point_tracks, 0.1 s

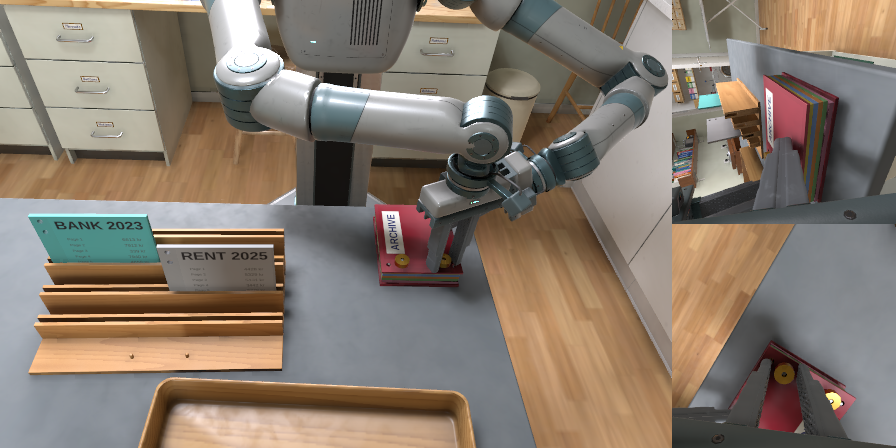R 182 59 836, -5 71 71, -91 27 -33, 34. L 193 0 896, -88 47 5, 33 54 77, 0. Base. Camera 1479, 5 -71 -71
0: (459.3, 206.1, 0.751)
1: (456.6, 253.7, 0.845)
2: (429.6, 263.0, 0.827)
10: (502.2, 191.9, 0.891)
11: (443.2, 226.2, 0.904)
12: (441.4, 220.2, 0.889)
base: (0.000, 0.000, 0.000)

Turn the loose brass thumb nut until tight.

0: (459.2, 206.3, 0.751)
1: (448.6, 248.2, 0.853)
2: (437.3, 269.1, 0.819)
10: (501.5, 193.0, 0.893)
11: (442.7, 227.5, 0.907)
12: (440.8, 221.6, 0.892)
